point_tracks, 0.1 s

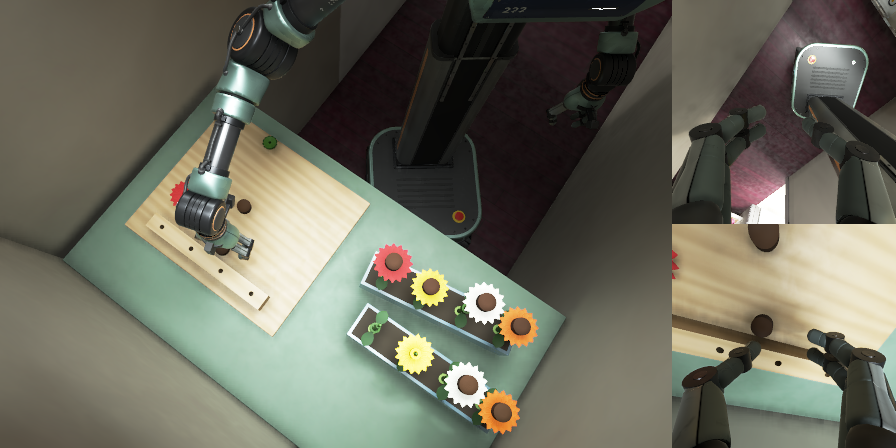R -243 52 1103, 0 31 95, 96 25 -9, 51, tips 0 -34 145, 12 34 147, -12 34 146. L 597 -271 1271, 2 26 97, -100 4 1, 39, tips 0 29 145, 12 -28 147, -12 -28 147. Base. Camera 1168, 1 -25 -97
0: (215.1, 230.3, 0.989)
1: (213.0, 241.9, 1.106)
2: (242.6, 249.9, 1.100)
3: (0.000, -0.034, 0.145)
4: (0.012, 0.034, 0.147)
5: (-0.012, 0.034, 0.146)
10: (585.6, 95.7, 1.155)
11: (552.3, 119.7, 1.271)
12: (575.2, 118.7, 1.271)
13: (0.000, 0.029, 0.145)
14: (0.012, -0.028, 0.147)
15: (-0.012, -0.028, 0.147)
base: (0.000, 0.000, 0.000)

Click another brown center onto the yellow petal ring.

0: (207.8, 228.8, 1.013)
1: (206.5, 238.4, 1.131)
2: (233.9, 249.9, 1.123)
4: (0.012, 0.033, 0.147)
10: (585.7, 95.8, 1.155)
11: (552.3, 119.7, 1.271)
12: (575.3, 118.8, 1.271)
13: (0.000, 0.029, 0.146)
